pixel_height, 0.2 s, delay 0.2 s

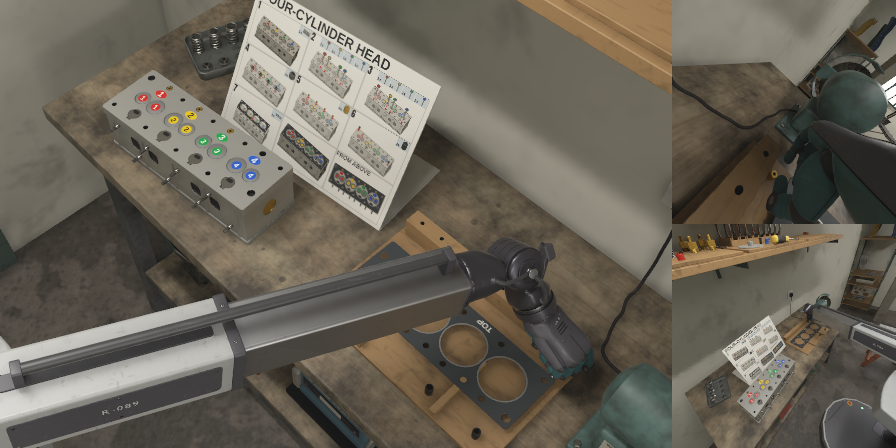R 358 1236 610, 1 100 0, 77 0 -64, 4, tips 17 31 104, 18 65 105, 7 36 87, -9 31 78, -18 32 70. Base. Camera 1274, 0 81 58, 100 0 0

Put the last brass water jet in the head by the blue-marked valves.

R555361034500500500501t500500500i500500500m500499500r500500499l500500500 B500500500
